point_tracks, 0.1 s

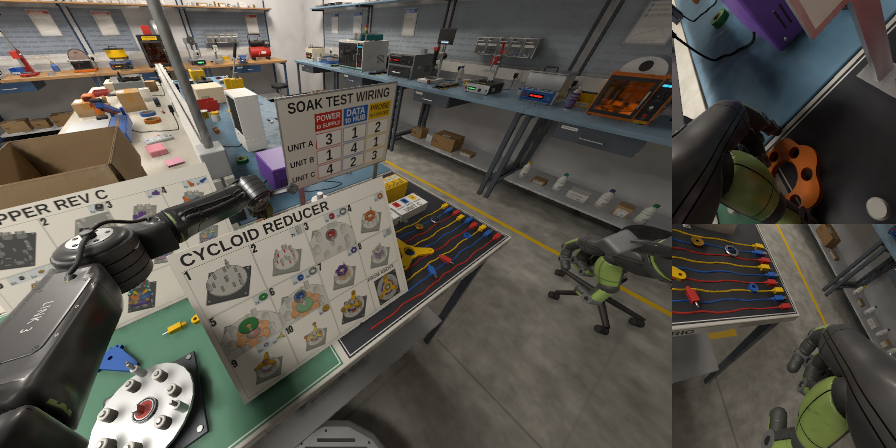R 441 109 423, 1 75 66, 26 -64 73, 23, tips 16 21 107, 17 74 108, 6 43 74, -10 40 66, -21 39 60. L -229 -6 767, 0 74 67, 35 63 -70, 63, tips 15 6 124, 15 -100 125, 6 -44 74, -10 -40 66, -21 -39 59. Base. Head 0 41. Camera 1396, 0 -75 -66
0: (621.7, 235.1, 0.344)
1: (574.6, 290.5, 0.407)
2: (563.1, 271.7, 0.438)
3: (0.016, 0.021, 0.107)
4: (0.017, 0.074, 0.108)
5: (0.006, 0.043, 0.074)
6: (-0.010, 0.040, 0.066)
7: (-0.021, 0.039, 0.060)
10: (260.0, 192.1, 0.686)
11: (269.9, 229.2, 0.738)
12: (266.3, 214.1, 0.796)
13: (0.015, 0.006, 0.124)
14: (0.015, -0.100, 0.125)
15: (0.006, -0.044, 0.074)
16: (-0.010, -0.040, 0.066)
17: (-0.021, -0.039, 0.059)
base: (0.000, 0.000, 0.000)
head: (0.001, 0.721)

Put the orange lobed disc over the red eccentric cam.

0: (621.5, 235.1, 0.344)
1: (574.5, 290.5, 0.407)
2: (563.0, 271.6, 0.438)
5: (0.006, 0.043, 0.073)
7: (-0.021, 0.039, 0.059)
10: (260.2, 192.7, 0.687)
11: (269.8, 229.1, 0.741)
12: (266.5, 215.0, 0.795)
13: (0.015, -0.001, 0.126)
14: (0.015, -0.093, 0.127)
15: (0.006, -0.044, 0.073)
16: (-0.010, -0.040, 0.065)
head: (0.003, 0.720)
